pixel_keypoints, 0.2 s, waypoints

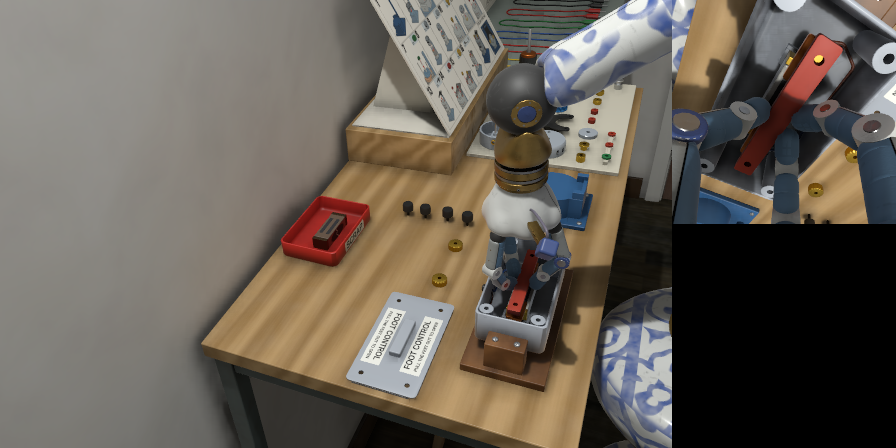R 237 68 824, 16 80 58, -89 -13 43, 15, tips 0 -19 146, 10 9 143, -10 9 144. Base. Camera 638, -10 -80 -59

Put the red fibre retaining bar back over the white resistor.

R682471505689586508673581501t500506497i497496498m503496498 B500500500
